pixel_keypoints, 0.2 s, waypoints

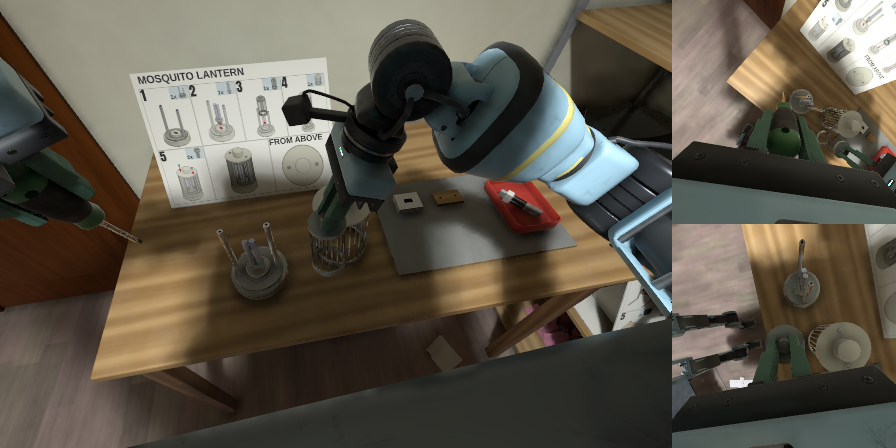R -11 -13 428, -37 62 69, -18 -78 60, 16. L -249 -23 270, -11 31 94, 77 -58 28, 32. Base. Head -12 52. Camera 1339, 0 -61 -79

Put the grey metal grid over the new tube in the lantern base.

R478292372450437399448412398 L095321499230450483207469516 B500500500 E503500
